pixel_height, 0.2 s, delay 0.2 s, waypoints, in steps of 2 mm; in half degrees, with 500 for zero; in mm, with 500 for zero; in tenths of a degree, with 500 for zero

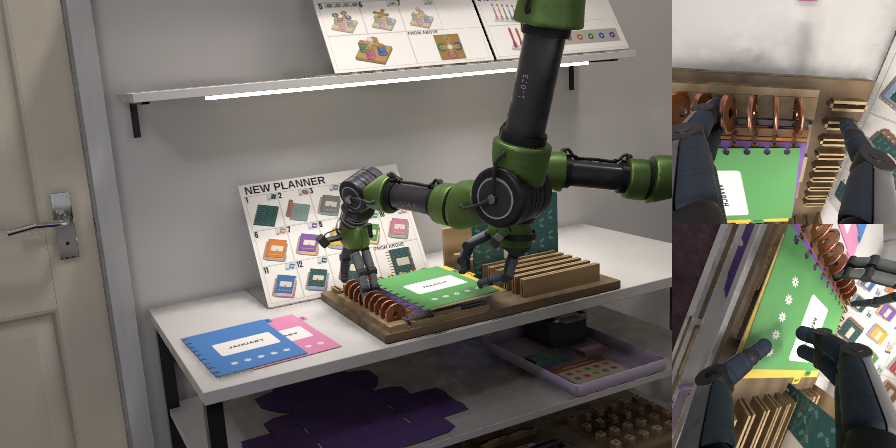R 245 422 1420, -58 74 33, -65 -67 37, 27, tips 0 -22 145, 12 21 147, -12 21 146. L 8 458 1521, -1 100 4, -36 -4 93, 126, tips 0 72 145, 12 -71 147, -12 -72 147. Base. Camera 1295, -2 21 98, 100 8 0

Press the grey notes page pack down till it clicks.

R468274435500500500501t500501500i500500500m500500500 L357285418500500501499t500500500m500501500 B500500500
